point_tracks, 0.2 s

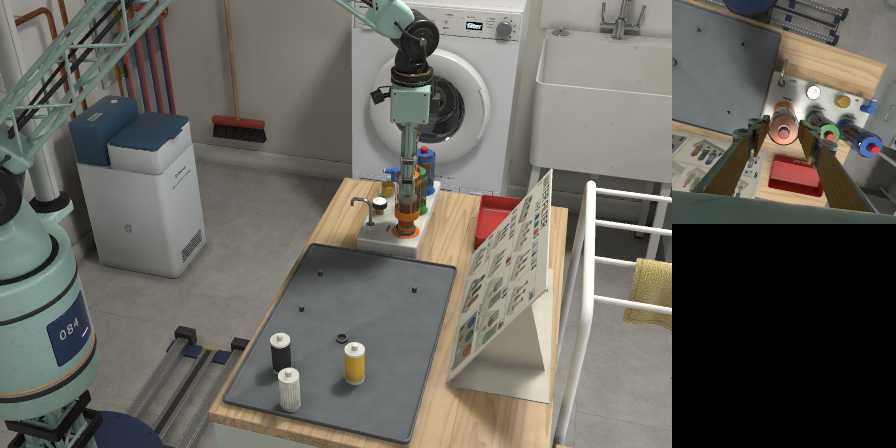R 166 -107 1682, 2 83 56, 15 -55 82, 57. Base. Camera 1035, -2 -83 -55
0: (409.0, 129.3, 1.615)
1: (406.1, 184.9, 1.651)
2: (408.4, 168.1, 1.713)
base: (0.000, 0.000, 0.000)

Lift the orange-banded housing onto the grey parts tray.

0: (410.0, 106.9, 1.585)
1: (402.2, 162.4, 1.626)
2: (413.1, 149.4, 1.677)
